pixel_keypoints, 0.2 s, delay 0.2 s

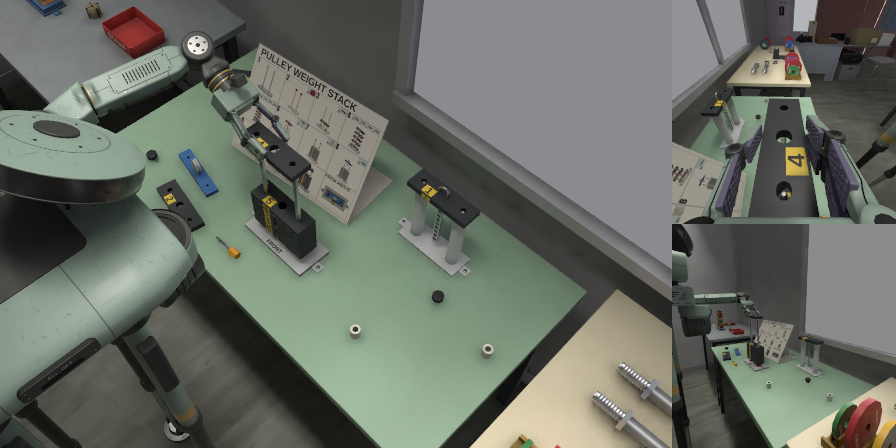R -137 -171 1416, 63 78 -3, -72 56 -40, 54. Base. Camera 1418, -1 -57 -82

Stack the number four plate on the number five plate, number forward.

R401322509448376507424399510 B500500500
